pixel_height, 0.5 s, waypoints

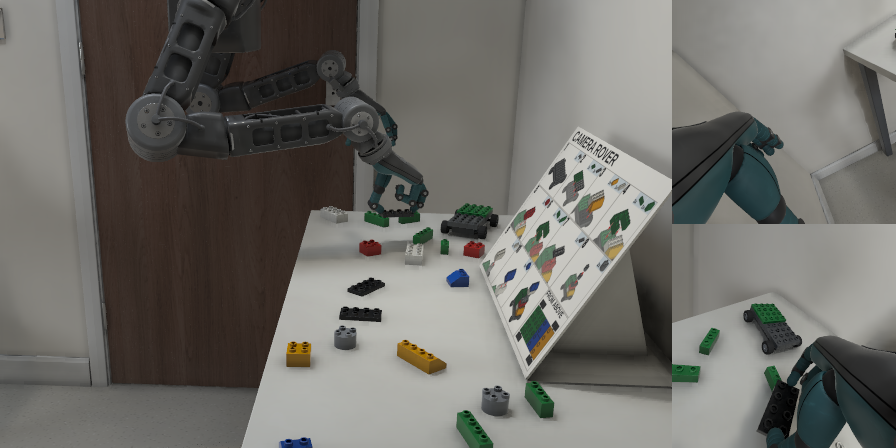R 127 381 1357, -5 99 15, 98 2 21, 35, tips 15 13 113, 15 81 114, 6 44 65, -10 42 57. L 96 329 1856, 1 100 0, -100 1 -6, 96, tips 15 12 123, 21 -106 124, 4 -106 125, -13 -107 122. Base. Camera 449, 0 29 96, 100 -1 0

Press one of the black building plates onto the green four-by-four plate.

R440202073500544498485t500504500i501496499m500500501r500500500 L370140121 B500500500
